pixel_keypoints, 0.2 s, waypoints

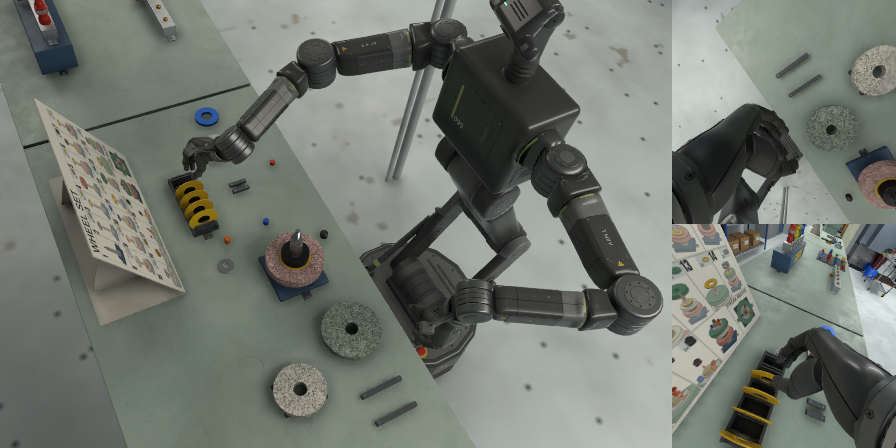R -375 -138 1644, -40 64 66, -47 -76 45, 18, tips 15 30 124, 24 63 125, 6 64 125, -10 40 66, -22 39 60. L 178 213 1396, -50 -18 85, -23 -91 -33, 43, tips 15 -18 125, 21 -76 125, 4 -76 125, -12 -77 122, -28 -79 109. Base. Camera 2294, 11 -56 -82

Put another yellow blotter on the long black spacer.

R370377508360434507354416509t499500500i500500500m500500500r500499500l500500500 L614668500576621499581662501t500500500i500500500m500500501r500500500l500500500 B500500500
